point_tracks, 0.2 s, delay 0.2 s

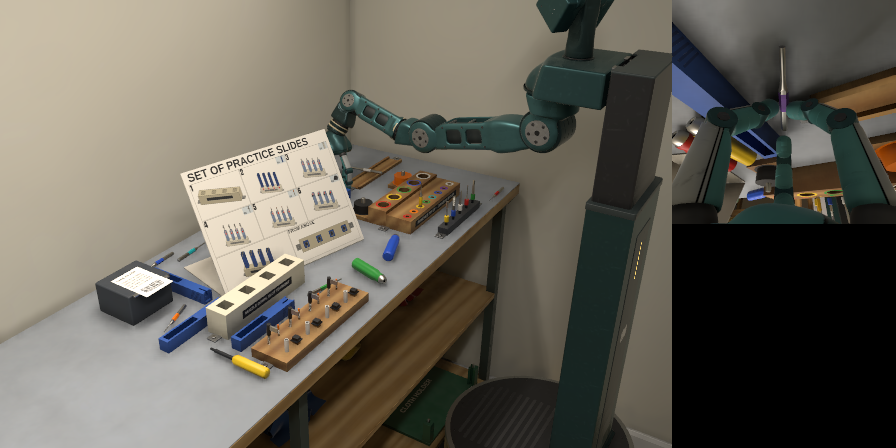R 12 -118 2188, 14 96 26, 99 -13 -4, 29, tips 0 -15 153, 10 6 151, -35 20 153. Base. Camera 922, -2 -89 -46
0: (333.5, 143.1, 2.157)
1: (331.0, 184.1, 2.189)
2: (347.2, 181.9, 2.187)
3: (0.000, -0.015, 0.153)
4: (0.010, 0.006, 0.151)
5: (-0.035, 0.020, 0.153)
base: (0.000, 0.000, 0.000)

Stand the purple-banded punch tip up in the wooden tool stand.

0: (334.0, 143.5, 2.157)
1: (335.0, 184.0, 2.188)
2: (344.2, 182.8, 2.187)
3: (0.000, -0.005, 0.148)
4: (0.001, 0.000, 0.145)
